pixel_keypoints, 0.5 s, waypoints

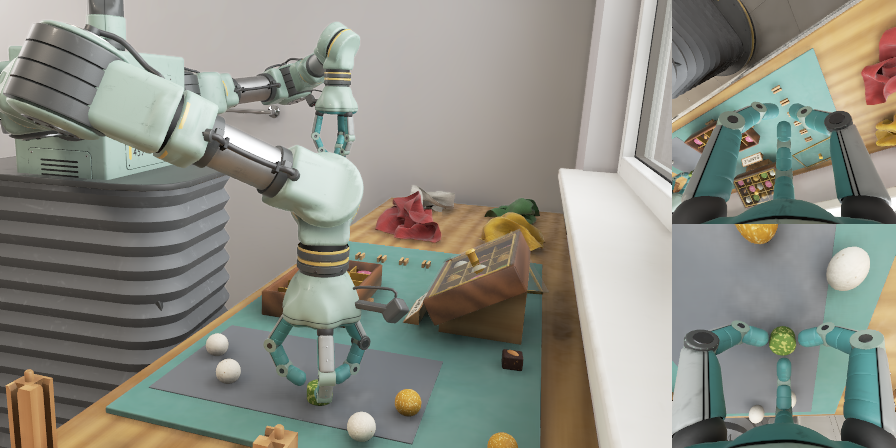R -20 197 739, -3 97 23, -79 11 -60, 37, tips 0 -27 132, 22 13 132, -22 13 133. L -2 -157 1381, -3 98 22, 31 -20 93, 15, tips 0 15 147, 14 -8 147, -13 -8 147. Base. Camera 384, 4 -97 -22

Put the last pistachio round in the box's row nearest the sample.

R485602500496735494468750506t500507500i493496500m507495500 L500313500500393502496396498t500501500i499501500m501501500 B500500500
